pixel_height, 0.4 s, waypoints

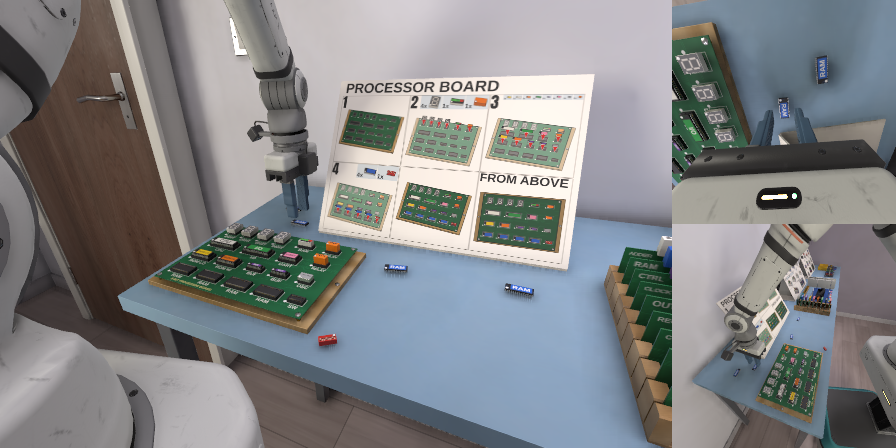R -93 284 667, 1 100 0, 48 0 88, 29. Base. Camera 324, -3 44 90, 100 6 0

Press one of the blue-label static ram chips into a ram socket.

R299217017
